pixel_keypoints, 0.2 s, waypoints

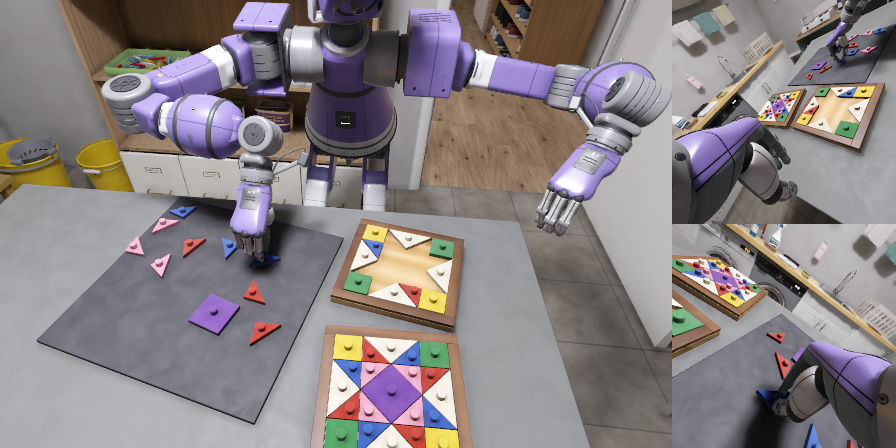R -146 55 822, -1 74 67, -20 66 -73, 2, tips 15 34 124, 16 58 126, 7 44 70, -10 40 61. L 381 -11 740, -1 74 67, 73 -45 51, 25, tips 15 -27 124, 21 -67 125, 4 -67 125, -12 -67 122. Base. Camera 638, 1 -74 -67

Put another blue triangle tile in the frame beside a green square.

R426459477434527477432536482t501506499i501494498m500500498r500501499 L739405500717482498707497502t500500500i500500499m500501500r500500500 B500500500
